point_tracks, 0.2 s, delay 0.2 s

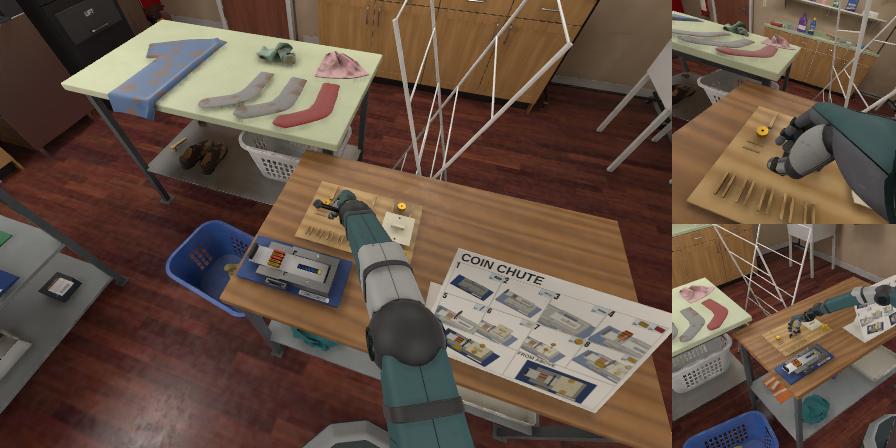R -8 -39 926, -43 35 83, 41 -75 53, 21, tips 15 28 125, 21 65 126, 4 65 125. Base. Head 85 55. Camera 826, 0 -57 -82
0: (350.5, 193.9, 0.826)
1: (329.7, 215.5, 0.915)
2: (335.1, 205.9, 0.937)
3: (0.015, 0.028, 0.125)
4: (0.021, 0.065, 0.126)
5: (0.004, 0.065, 0.125)
base: (0.000, 0.000, 0.000)
head: (1.482, 0.958)

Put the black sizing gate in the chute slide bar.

0: (350.1, 193.9, 0.826)
1: (329.4, 215.5, 0.915)
2: (334.8, 205.9, 0.937)
base: (0.072, 0.002, 0.062)
head: (1.481, 0.959)
